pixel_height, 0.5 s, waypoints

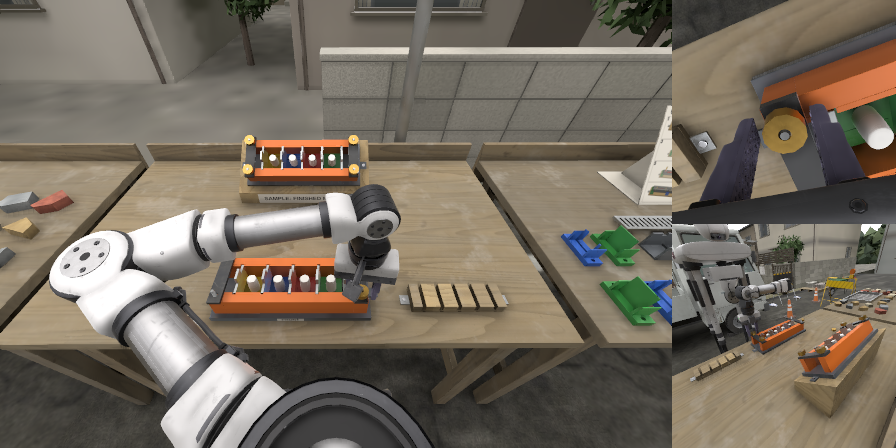R 54 487 288, -1 100 0, -99 -1 14, 38. Base. Head 0 45. Camera 573, 0 71 71, 100 0 0

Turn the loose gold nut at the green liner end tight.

R361290086501381500500 B500500500
